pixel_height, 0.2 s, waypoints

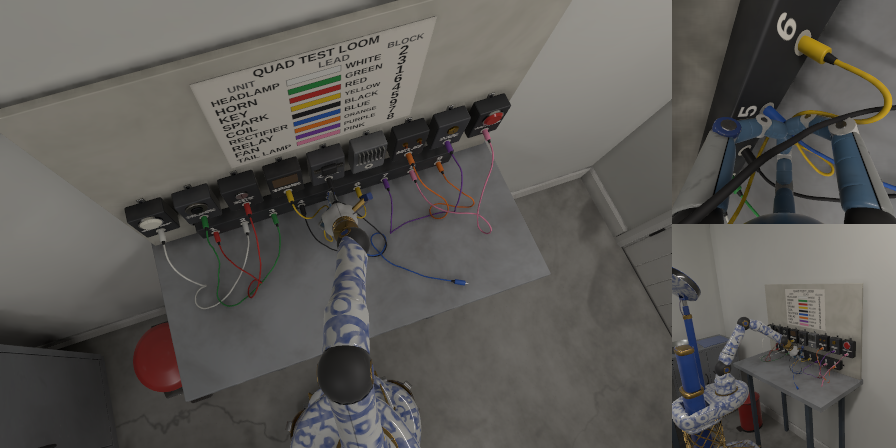R -11 1162 440, -19 75 63, 23 66 -72, 0, tips 0 -4 131, 8 5 135, -8 5 135. Base. Camera 1225, 0 95 32, 100 0 0

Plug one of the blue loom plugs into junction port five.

R331206063500500500514t500512489i477486476m523486476
